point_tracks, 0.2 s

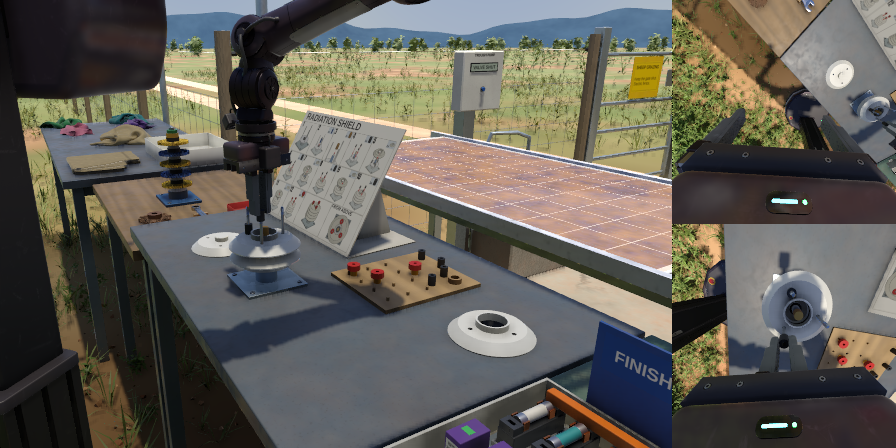R -136 -30 970, 0 95 32, 71 -23 67, 13. L -527 -389 1160, 0 95 31, 94 10 -32, 110. Base. Camera 440, 0 -95 -32
0: (255.8, 139.2, 0.933)
1: (251.6, 208.1, 0.959)
2: (266.4, 204.3, 0.982)
10: (79.8, -20.0, 1.122)
11: (112.9, 41.0, 1.139)
12: (64.5, 41.3, 1.181)
base: (0.000, 0.000, 0.000)

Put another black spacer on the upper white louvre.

0: (256.3, 151.1, 0.938)
1: (255.0, 218.4, 0.969)
2: (263.9, 216.0, 0.983)
10: (79.9, -19.9, 1.122)
11: (113.0, 41.1, 1.139)
12: (64.7, 41.4, 1.181)
